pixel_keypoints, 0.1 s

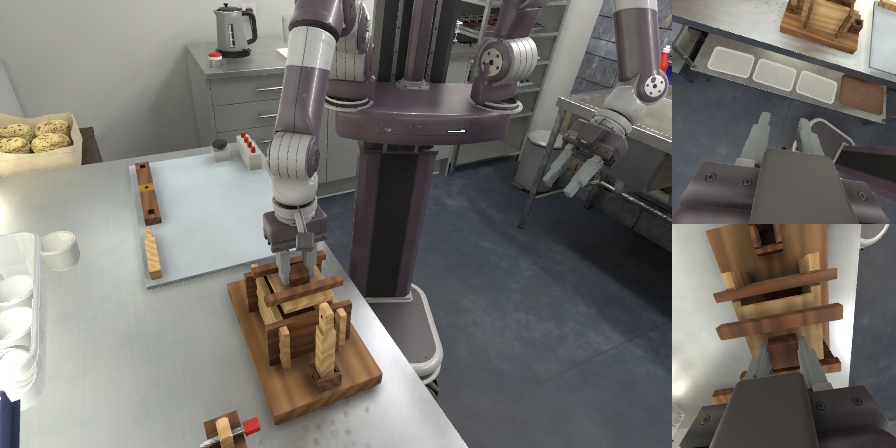R -69 84 746, -3 82 58, 91 -22 36, 35. L 437 -78 826, -60 79 15, -51 -52 69, 36. Base. Camera 673, 4 -81 -58

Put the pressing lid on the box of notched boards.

R458485500454571508465567491 L764364500 B500500500
